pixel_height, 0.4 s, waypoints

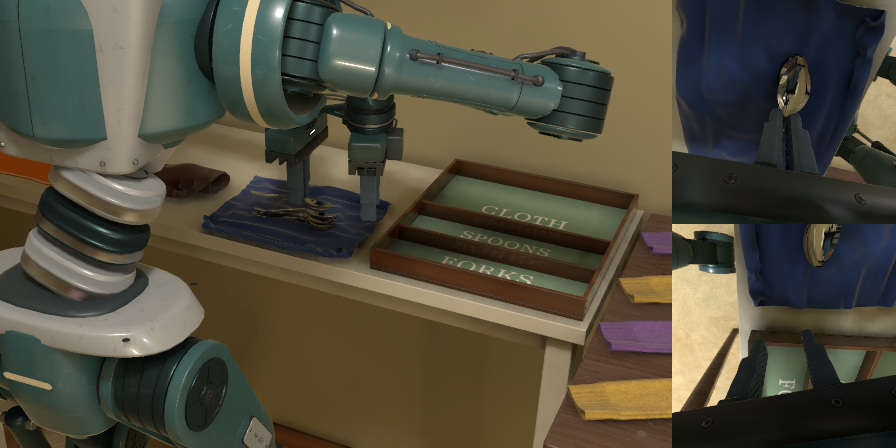R 55 639 1279, 3 100 5, 14 -5 99, 36. L -48 664 1362, 2 100 6, -43 6 -90, 5. Base. Camera 719, 0 46 89, 100 -1 0

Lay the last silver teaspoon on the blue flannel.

R369203080 L298195050500500500499 B500500500
